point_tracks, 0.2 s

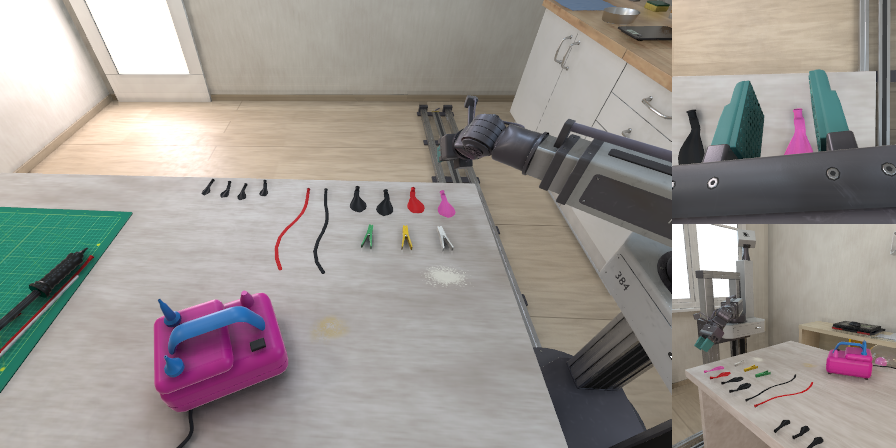R 290 -179 864, -3 -1 100, 100 -6 3, 38. Base. Camera 617, -2 -71 -70
0: (469.3, 141.8, 0.744)
1: (438.1, 153.2, 0.863)
2: (460.6, 152.1, 0.865)
base: (0.000, 0.000, 0.000)

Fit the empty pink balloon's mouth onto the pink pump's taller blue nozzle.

0: (466.1, 152.8, 0.764)
1: (436.1, 162.5, 0.883)
2: (458.1, 161.3, 0.885)
